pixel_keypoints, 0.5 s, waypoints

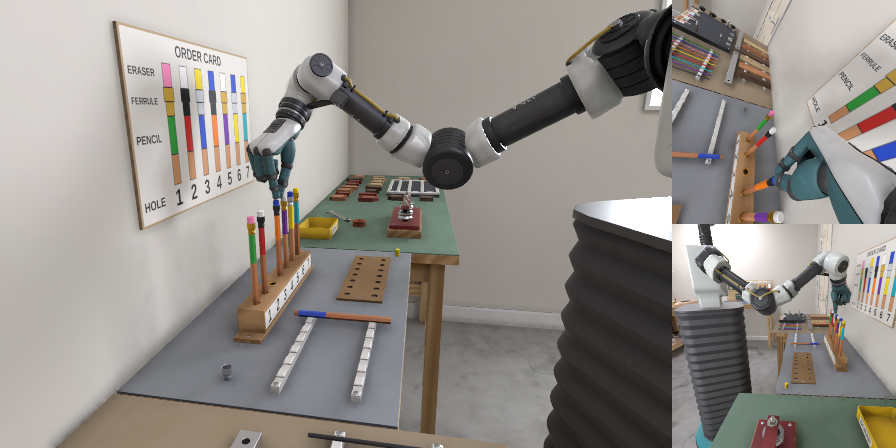R -112 -62 823, 1 97 25, -64 20 -74, 0, tips 15 41 124, 18 51 126, 7 44 65, -10 42 58, -21 41 53. Base. Camera 1254, -1 -97 -26

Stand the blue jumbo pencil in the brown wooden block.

R473439485481536455476538438t501489500i498512500m500499509r500499505l500497507 B500500500
